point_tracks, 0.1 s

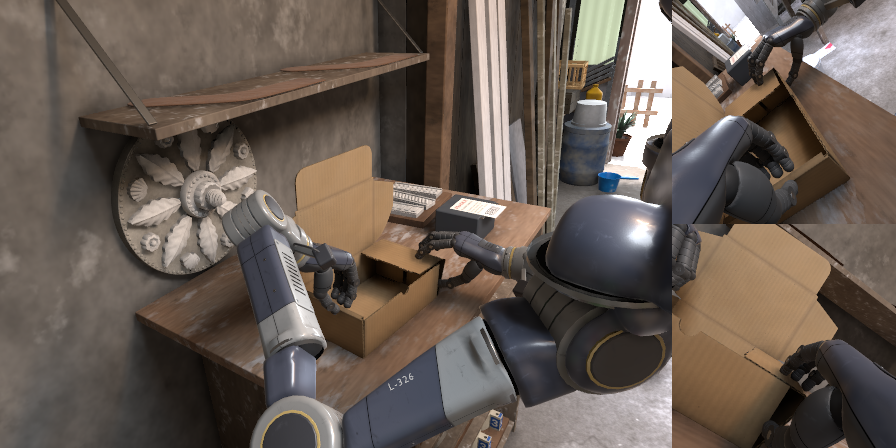R 196 93 958, -62 49 62, -57 -82 7, 55, tips 16 21 124, 22 89 125, 4 93 125, -13 87 121, -28 80 109. L 4 136 811, 13 88 45, -69 41 -60, 10, tips 15 -38 121, 20 -62 124, 4 -63 123, -13 -66 121, -28 -67 109. Base. Camera 559, -6 -90 -42
0: (482.8, 242.0, 0.884)
1: (445.3, 285.8, 0.955)
2: (422.9, 254.6, 0.960)
3: (0.016, 0.021, 0.124)
4: (0.022, 0.089, 0.125)
5: (0.004, 0.093, 0.125)
6: (-0.013, 0.087, 0.121)
7: (-0.028, 0.080, 0.109)
10: (327.9, 242.4, 0.757)
11: (331.3, 308.8, 0.802)
12: (343.5, 299.8, 0.820)
13: (0.015, -0.038, 0.121)
14: (0.020, -0.062, 0.124)
15: (0.004, -0.063, 0.123)
16: (-0.013, -0.066, 0.121)
17: (-0.028, -0.067, 0.109)
base: (0.000, 0.000, 0.000)

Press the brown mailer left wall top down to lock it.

0: (479.7, 245.3, 0.893)
1: (442.6, 286.8, 0.965)
2: (424.0, 262.4, 0.971)
3: (0.016, 0.022, 0.124)
4: (0.021, 0.078, 0.125)
5: (0.004, 0.083, 0.125)
6: (-0.012, 0.086, 0.122)
10: (321.2, 240.4, 0.746)
11: (325.9, 307.8, 0.792)
12: (338.8, 298.0, 0.810)
13: (0.015, -0.035, 0.122)
14: (0.020, -0.063, 0.124)
15: (0.004, -0.064, 0.123)
16: (-0.013, -0.065, 0.121)
17: (-0.028, -0.069, 0.109)
